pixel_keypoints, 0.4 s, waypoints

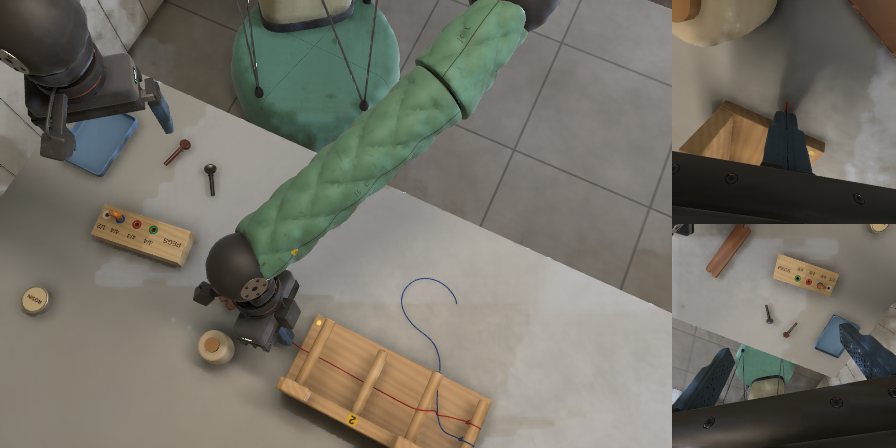R -269 -114 741, 1 31 95, -98 19 -5, 110. L -79 175 939, 21 58 79, 36 -80 48, 0. Camera 974, -1 -32 -95

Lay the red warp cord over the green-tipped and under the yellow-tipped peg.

R242281500334346500230374500 L417639500442681502436703499
